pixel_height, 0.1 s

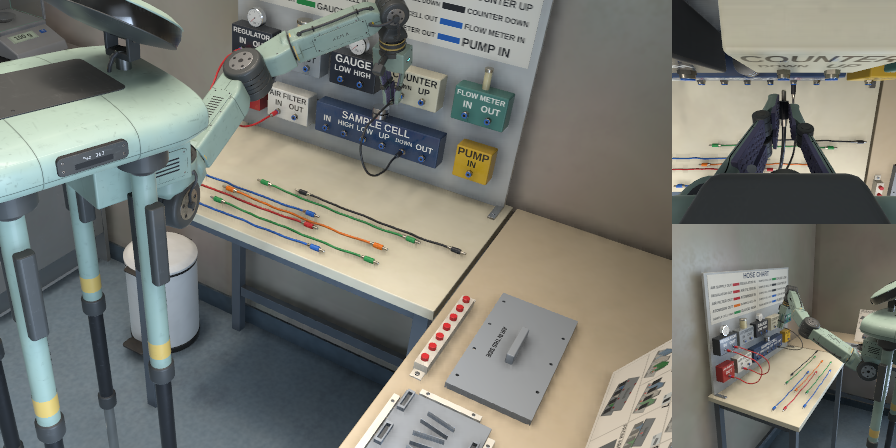R 201 712 1716, 14 96 25, 86 0 -51, 11. Base. Camera 984, 4 54 84, 100 -8 0

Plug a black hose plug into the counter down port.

R393094271500501500489 B500500500
